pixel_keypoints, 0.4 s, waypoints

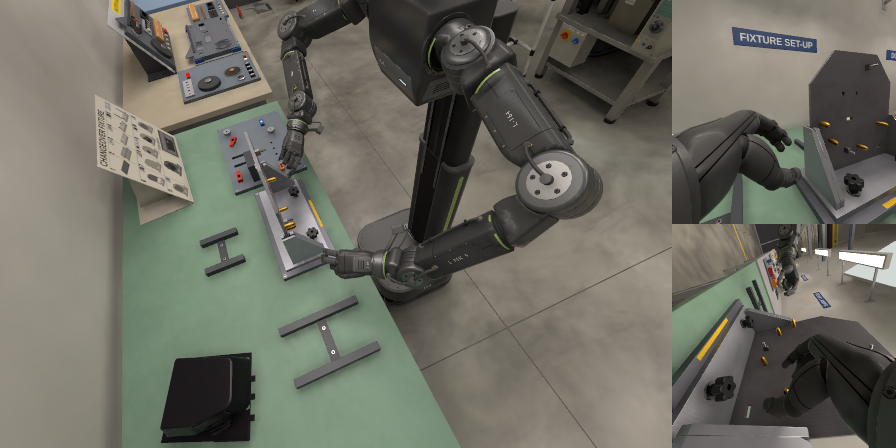R -145 -167 968, -41 79 45, 19 56 -81, 30, tips 13 10 104, 13 69 105, 5 37 62, -8 34 56, -18 33 50. L -4 70 766, -49 -7 87, 87 -5 49, 30, tips 12 -18 104, 20 -61 106, 5 -61 106, -8 -34 56, -18 -33 50. Base. Camera 1701, -11 -57 -82

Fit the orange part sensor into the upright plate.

R438347553441391575444401593t500501500i500500500m500500499r500501499l501500500 L525554500507540502487543498t500500499r500500499l500500500
